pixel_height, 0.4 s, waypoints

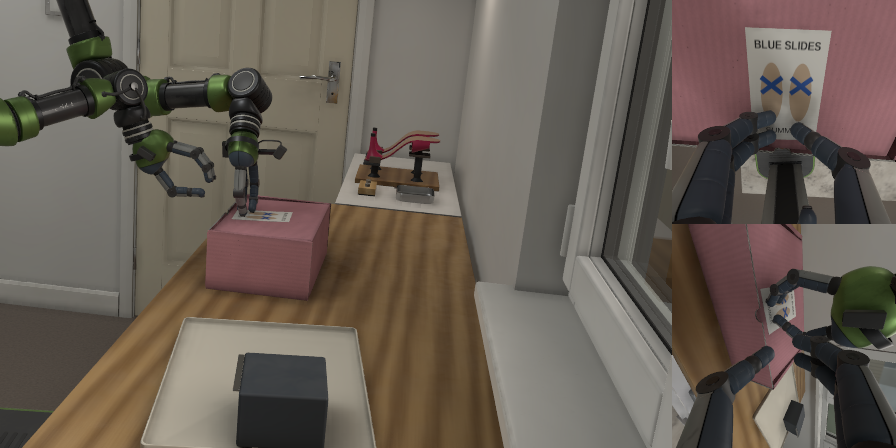R -231 381 1565, 88 47 -9, 47 -88 -4, 20, tips 0 -19 145, 12 18 146, -12 18 146. L -148 429 1589, 7 100 -1, -11 0 -99, 15, tips 0 16 144, 12 -17 146, -12 -15 145. Base. Camera 555, 2 27 96, 100 -9 0

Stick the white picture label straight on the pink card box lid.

R202182174500500500499t500500501i500500500m500500500 L242208122500500501519t500509502i500492502m500488503 B500500500
